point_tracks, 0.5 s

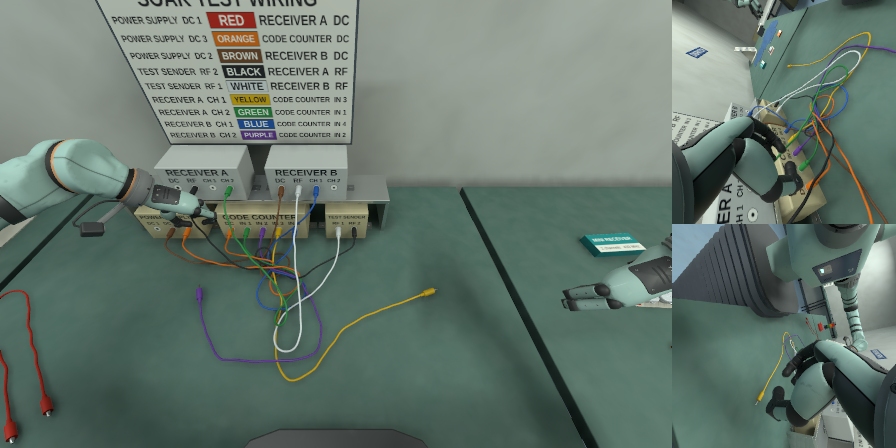R 353 110 383, -12 40 91, -94 24 -23, 8, tips 14 25 90, 15 54 91, 5 36 63. L -283 0 532, -4 46 89, -99 10 -10, 8, tips 16 -25 90, 15 -55 91, 5 -36 59. Base. Head 0 39. Camera 554, 0 -68 -73
0: (679.7, 280.5, 0.274)
1: (579.2, 293.9, 0.386)
2: (565.3, 299.8, 0.380)
3: (0.014, 0.025, 0.090)
4: (0.015, 0.054, 0.091)
5: (0.005, 0.036, 0.063)
10: (166.9, 189.7, 0.426)
11: (190.8, 223.9, 0.530)
12: (204.9, 222.5, 0.533)
13: (0.016, -0.025, 0.090)
14: (0.015, -0.055, 0.091)
15: (0.005, -0.036, 0.059)
base: (0.000, 0.000, 0.000)
head: (0.000, 0.681)

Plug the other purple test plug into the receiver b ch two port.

0: (680.4, 280.9, 0.273)
1: (579.5, 294.2, 0.386)
2: (565.6, 300.1, 0.379)
3: (0.014, 0.024, 0.091)
10: (155.4, 253.9, 0.430)
11: (176.8, 273.6, 0.534)
12: (191.4, 269.1, 0.542)
13: (0.015, -0.025, 0.090)
14: (0.014, -0.055, 0.091)
15: (0.005, -0.036, 0.062)
